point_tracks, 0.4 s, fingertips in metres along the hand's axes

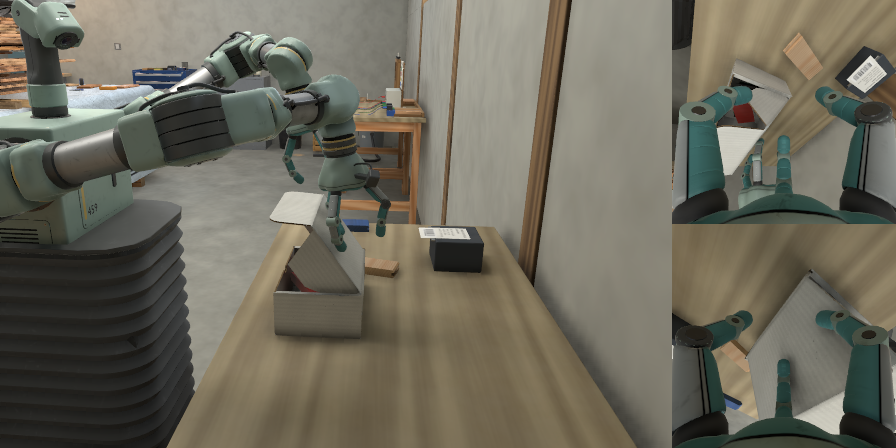R 32 18 997, 16 94 30, -99 16 2, 79, tips 0 -48 147, 42 24 147, -41 23 147. L -32 -113 1180, 27 93 24, 53 -35 77, 80, tips 0 48 147, 42 -24 146, -41 -24 147. Base. Camera 503, 1 -95 -31
0: (342.3, 169.1, 0.961)
1: (379.4, 228.5, 0.997)
2: (325.6, 237.2, 0.998)
3 thumb: (0.000, -0.048, 0.147)
4 index: (0.042, 0.024, 0.147)
5 middle: (-0.041, 0.023, 0.147)
10: (304.7, 116.1, 1.151)
11: (332.7, 164.5, 1.218)
12: (307.0, 177.2, 1.142)
13 thumb: (0.000, 0.048, 0.147)
14 index: (0.042, -0.024, 0.146)
15 middle: (-0.041, -0.024, 0.147)
base: (0.000, 0.000, 0.000)

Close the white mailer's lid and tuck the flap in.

0: (331.5, 181.8, 0.969)
1: (373.9, 237.3, 1.002)
2: (320.9, 250.3, 1.006)
5 middle: (-0.042, 0.024, 0.147)
10: (267.6, 121.1, 1.076)
11: (299.8, 171.6, 1.145)
12: (269.9, 186.8, 1.070)
